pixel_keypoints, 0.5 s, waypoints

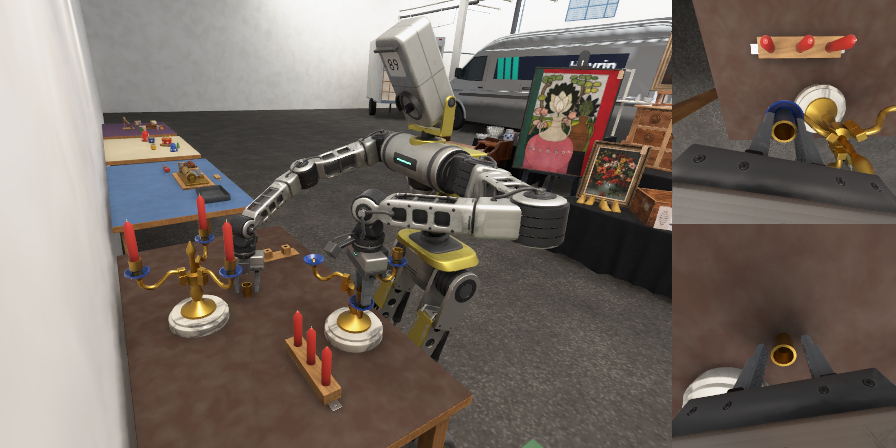R -279 201 1129, -4 92 38, 99 -2 15, 48. L 59 156 795, -4 91 41, -30 -40 86, 28. Base. Camera 1418, 4 -92 -38

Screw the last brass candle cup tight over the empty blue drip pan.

R409543500405595502418593498 L530532501522597497528612505 B500500500
